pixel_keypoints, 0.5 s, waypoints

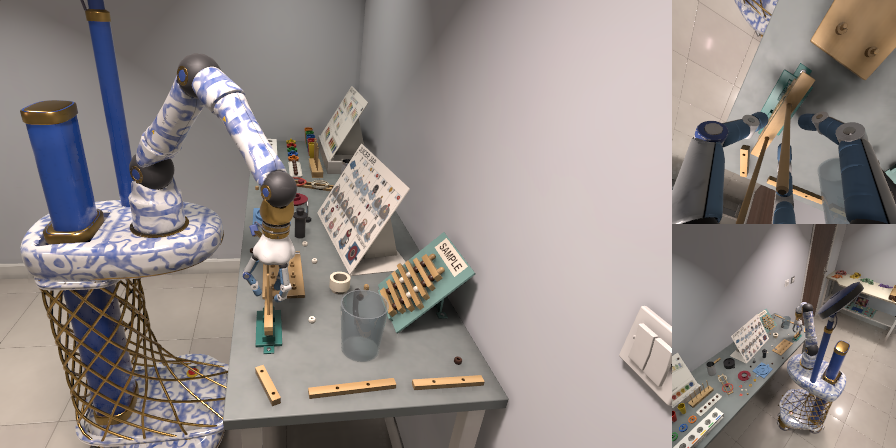R -148 153 1009, -12 90 43, 98 4 19, 39, tips 0 -29 147, 23 14 146, -22 14 146. Base. Camera 701, 5 -89 -45

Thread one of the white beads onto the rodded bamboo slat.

R438521493420589492450590494t500500500i502500500m497500501 B500500500
